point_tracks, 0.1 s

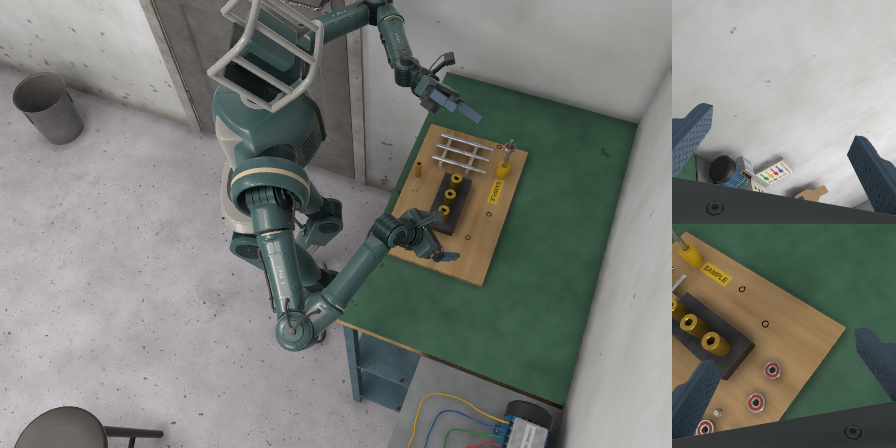R 258 31 1575, 67 8 74, 42 78 -46, 110. L 300 -258 1498, 59 59 -55, -63 -8 -77, 110. Base. Camera 1601, -6 -49 -87
0: (412.0, 232.3, 1.486)
1: (427.9, 214.9, 1.605)
2: (454.3, 257.1, 1.545)
10: (429.6, 87.4, 1.564)
11: (450.5, 105.5, 1.448)
12: (477.5, 117.6, 1.548)
base: (0.000, 0.000, 0.000)

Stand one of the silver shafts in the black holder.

0: (411.9, 232.2, 1.486)
1: (427.8, 214.8, 1.605)
2: (454.2, 257.0, 1.544)
10: (433.0, 83.9, 1.570)
11: (462.2, 107.9, 1.469)
12: (483.0, 108.9, 1.576)
